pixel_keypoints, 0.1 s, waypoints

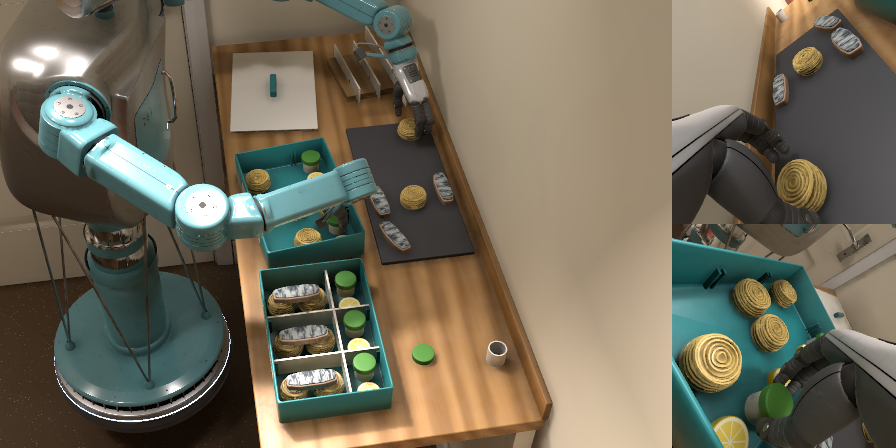R 0 -14 1893, 17 61 78, -53 -61 59, 35, tips 15 22 124, 22 71 125, 4 71 125. L 164 -229 2099, 0 70 71, -53 -61 60, 67, tips 15 -6 124, 21 -87 125, 4 -87 125. Base. Camera 1386, 0 -70 -71

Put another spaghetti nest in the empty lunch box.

R488431500504496502494479498t500511498i500494499m500496499 L575284502560331503584366501t500500500i500500500m500500500 B500500500
